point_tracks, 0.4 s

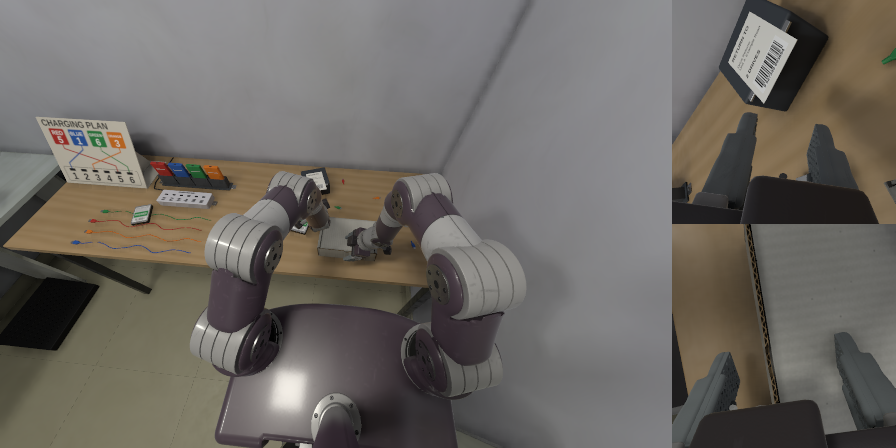R 48 93 881, -40 28 87, 10 -93 34, 73. L -81 -98 958, -11 -39 91, 42 82 40, 40. Base. Camera 863, 0 -55 -84
0: (363.8, 240.6, 0.777)
1: (346.7, 259.4, 0.865)
2: (348.6, 235.6, 0.897)
10: (316.6, 209.2, 0.848)
11: (318.6, 205.6, 0.970)
12: (312.1, 193.2, 0.946)
base: (0.000, 0.000, 0.000)

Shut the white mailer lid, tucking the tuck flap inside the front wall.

0: (363.7, 240.6, 0.779)
1: (346.6, 259.7, 0.867)
2: (348.5, 236.0, 0.900)
10: (324.8, 203.2, 0.890)
11: (320.8, 200.8, 1.010)
12: (318.7, 187.6, 0.984)
base: (0.000, 0.000, -0.001)
